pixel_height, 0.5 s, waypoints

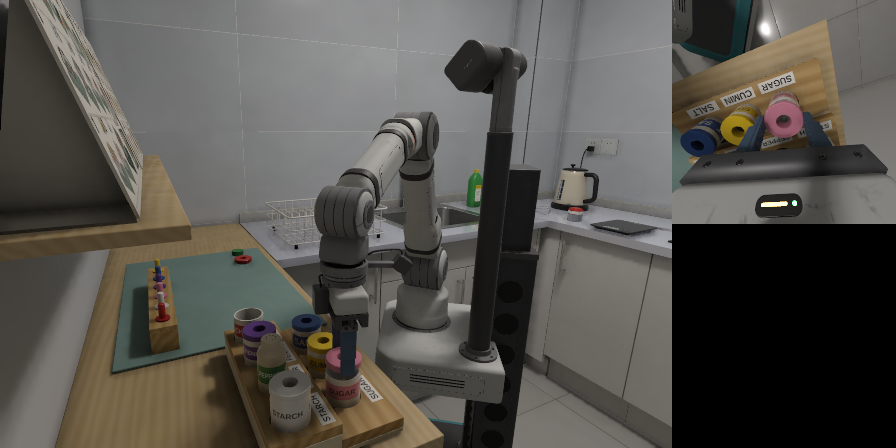R 12 339 531, 0 100 -1, 19 0 -98, 53. Base. Camera 435, 0 24 97, 100 0 0

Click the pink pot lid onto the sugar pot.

R342365075500500500492 B500500500
